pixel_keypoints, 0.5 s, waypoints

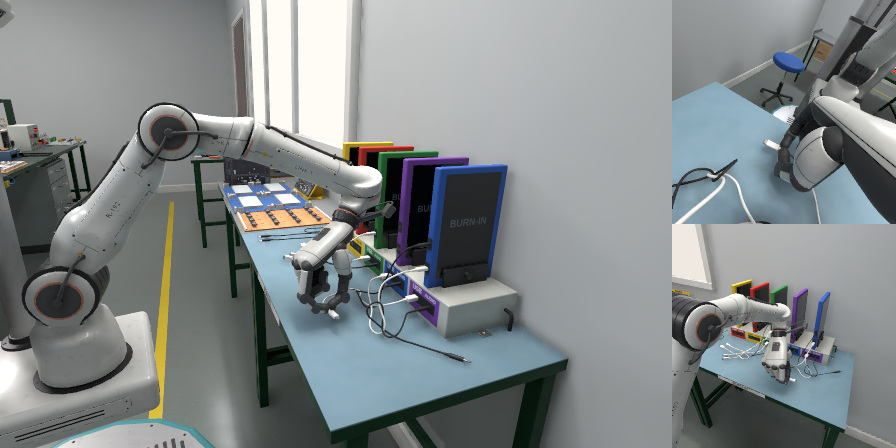R -17 188 805, 11 99 8, -87 13 -47, 0, tips 24 56 155, 26 75 157, 9 62 91, -14 58 81, -31 58 74. Base. Camera 452, 2 -95 -30

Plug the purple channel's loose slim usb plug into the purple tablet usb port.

R490522512503600519498605513t502512494i502489494m500503498r499503498l500500499 B500500500
